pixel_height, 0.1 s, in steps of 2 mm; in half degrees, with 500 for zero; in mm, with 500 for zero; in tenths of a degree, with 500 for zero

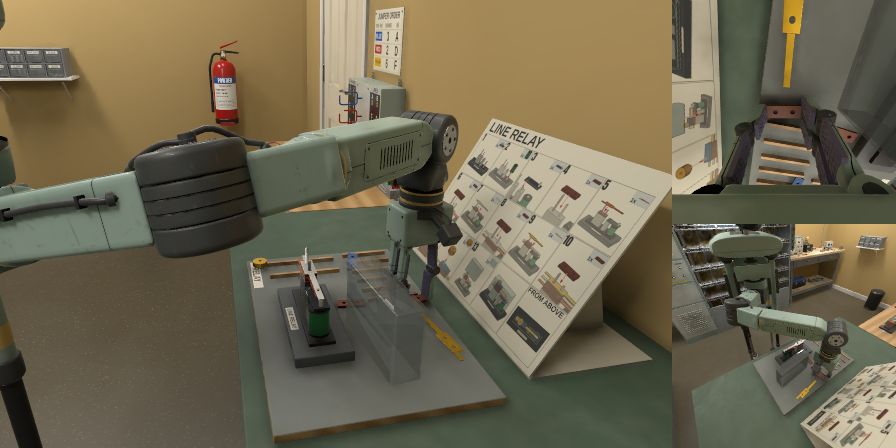R 127 378 675, 0 100 1, -90 0 -43, 43. Base. Camera 1266, 1 37 93, 100 -1 0

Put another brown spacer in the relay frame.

R413272460500500500491 B500500500
